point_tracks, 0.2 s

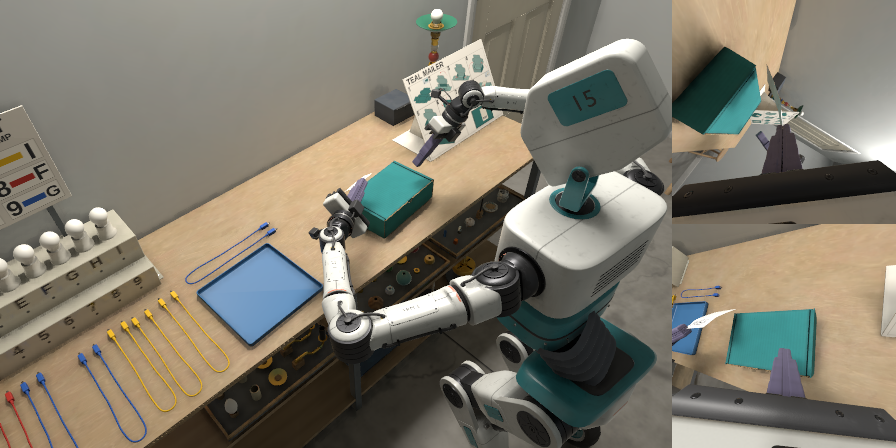R 252 -192 1560, -47 64 61, 67 -19 72, 0. L 72 -113 1434, 32 -61 73, -63 -71 -32, 0. Base. Camera 1858, -6 -72 -69
0: (440.2, 131.2, 1.487)
1: (415.2, 160.8, 1.553)
2: (418.9, 160.2, 1.567)
10: (347.9, 207.9, 1.347)
11: (358.4, 180.3, 1.431)
12: (362.7, 185.5, 1.437)
base: (0.000, 0.000, 0.000)

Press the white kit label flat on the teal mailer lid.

0: (431.7, 127.6, 1.501)
1: (406.8, 156.6, 1.568)
2: (410.4, 155.9, 1.582)
10: (362.3, 201.9, 1.367)
11: (374.3, 175.1, 1.448)
12: (378.4, 180.4, 1.454)
